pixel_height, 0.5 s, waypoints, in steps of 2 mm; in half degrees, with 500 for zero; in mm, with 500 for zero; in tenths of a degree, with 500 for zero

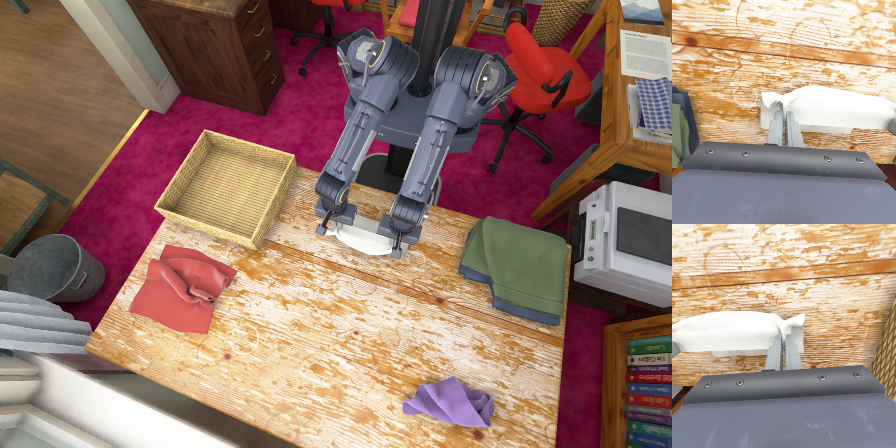R -30 930 418, 3 100 0, -95 3 33, 4. L 137 931 359, -3 100 2, -94 -4 33, 4. Base. Camera 1837, -4 91 41, 100 4 0

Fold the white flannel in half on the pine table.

R330247437499500500496 L385265437500500500496 B500500500
